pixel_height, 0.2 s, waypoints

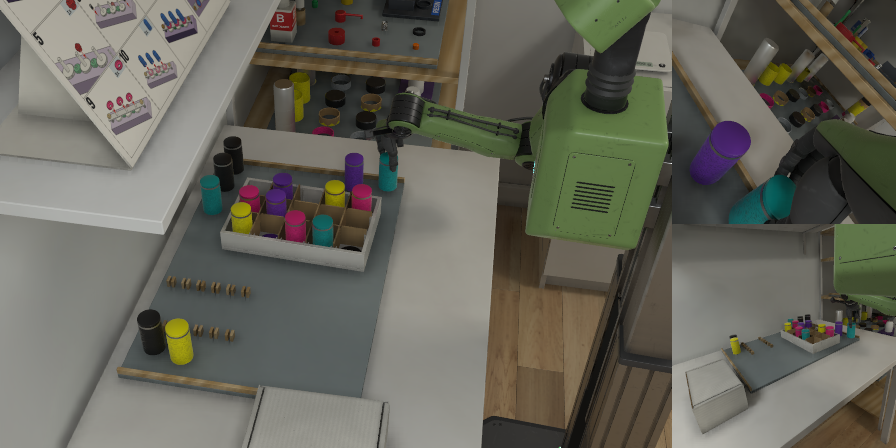R 126 1193 1585, 9 100 2, -23 0 97, 37, tips 15 19 124, 24 72 125, 7 71 125, -10 40 62. Base. Camera 1293, 0 66 75, 100 0 0

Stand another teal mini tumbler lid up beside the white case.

R385147141501496499485t501513497i499491499m500493498r500500497
